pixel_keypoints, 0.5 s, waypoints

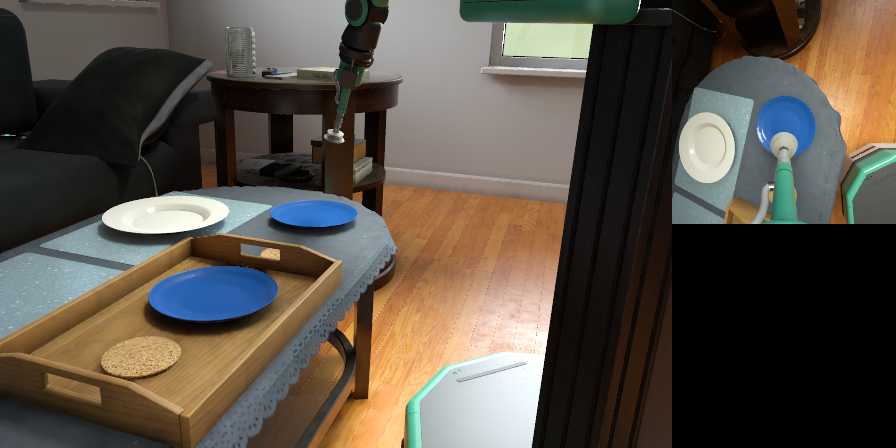R -4 -183 1272, -23 82 52, 97 26 1, 40. Camera 891, 2 -95 -32

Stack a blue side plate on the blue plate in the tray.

R499304507471373506498385511
